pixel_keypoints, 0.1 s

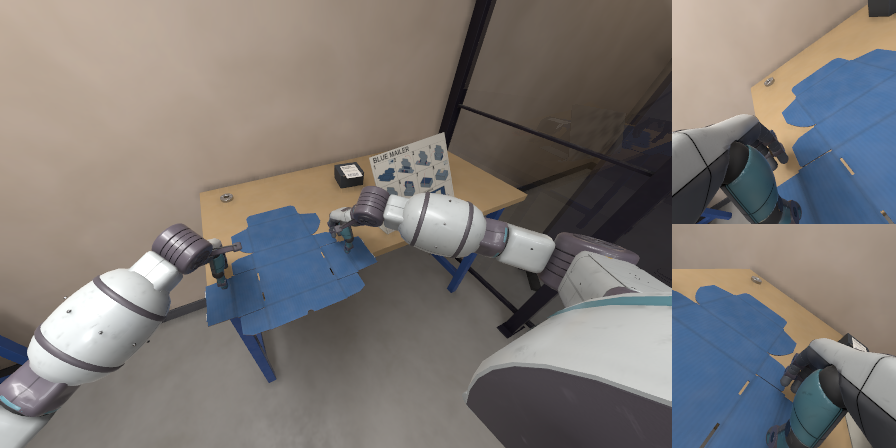R 19 57 837, 0 74 67, -46 -60 66, 62, tips 21 17 153, 30 100 154, 6 100 154. L -346 152 734, 1 78 63, 42 57 -71, 58, tips 22 -18 153, 30 -97 155, 6 -97 154. Base. Head -25 42. Camera 665, 0 -74 -67

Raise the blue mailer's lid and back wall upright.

R500498449505549463491519463t500500500i500500500m500500500 L373529496387583500385560492t500501500m500500500 B500500500
